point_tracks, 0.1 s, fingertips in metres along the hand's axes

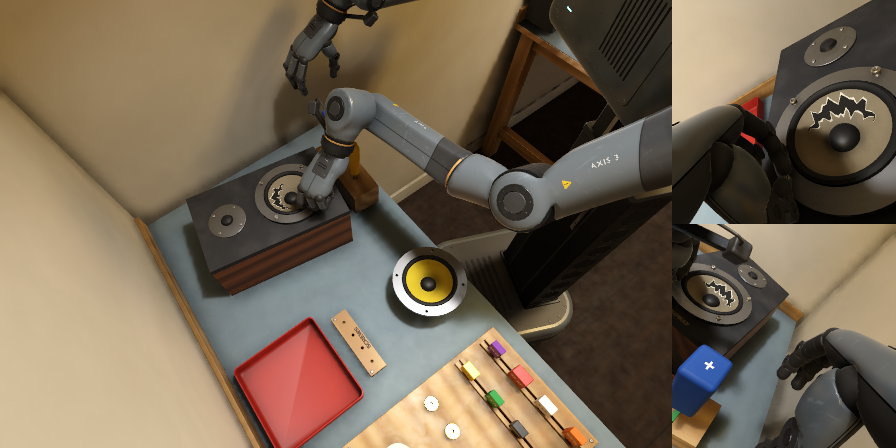R -42 -329 953, 8 47 88, -86 48 -18, 65, tips 17 6 124, 27 87 125, 6 87 125, -16 88 121. L -35 -52 909, 9 47 88, 60 -73 33, 0, tips 18 -38 107, 25 -56 110, 6 -44 69, -13 -41 62. Base. Camera 928, -9 -48 -87
0: (309.3, 32.7, 0.848)
1: (332.6, 71.0, 0.961)
2: (300.3, 86.4, 0.946)
3 thumb: (0.017, 0.006, 0.124)
4 index: (0.027, 0.087, 0.125)
5 middle: (0.006, 0.087, 0.125)
6 ring: (-0.016, 0.088, 0.121)
10: (311.0, 166.4, 0.804)
11: (321.7, 195.9, 0.912)
12: (316.1, 202.4, 0.906)
13 thumb: (0.018, -0.038, 0.107)
14 index: (0.025, -0.056, 0.110)
15 middle: (0.006, -0.044, 0.069)
16 ring: (-0.013, -0.041, 0.062)
base: (0.000, 0.000, 0.000)

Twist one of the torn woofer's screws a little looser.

0: (310.0, 32.4, 0.847)
1: (333.1, 70.8, 0.960)
2: (300.8, 86.1, 0.945)
3 thumb: (0.017, 0.005, 0.124)
4 index: (0.028, 0.088, 0.125)
10: (311.3, 165.9, 0.803)
11: (322.1, 195.6, 0.911)
12: (316.3, 202.0, 0.905)
13 thumb: (0.019, -0.038, 0.107)
14 index: (0.025, -0.051, 0.106)
